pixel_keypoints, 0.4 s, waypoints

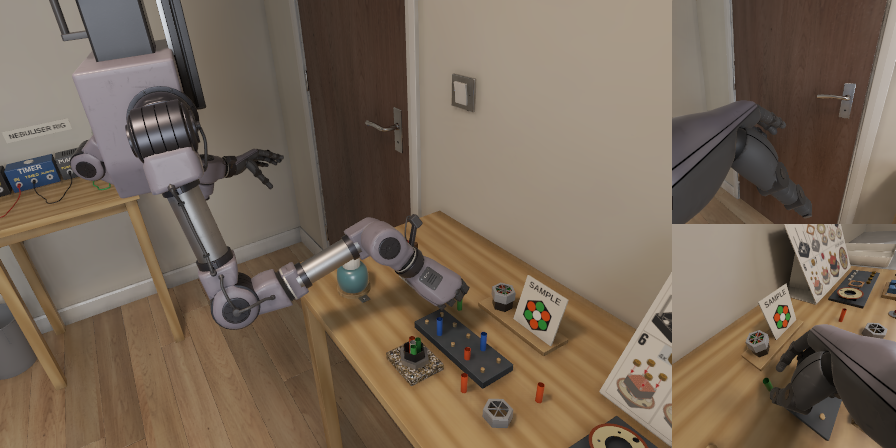R 251 142 1050, 37 37 85, 75 42 -51, 12, tips 15 27 124, 22 66 126, 5 43 74, -11 40 66, -27 37 59. L -195 -166 1516, 82 44 36, -18 80 -58, 96, tips 15 12 123, 26 -105 124, 5 -106 125, -16 -106 122, -40 -102 103. Base. Camera 753, -10 -86 -50

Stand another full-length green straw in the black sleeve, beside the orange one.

R614587536616604532626611536t500500500i500500499m500500500r500500500l500500500 L404393500 B500500500
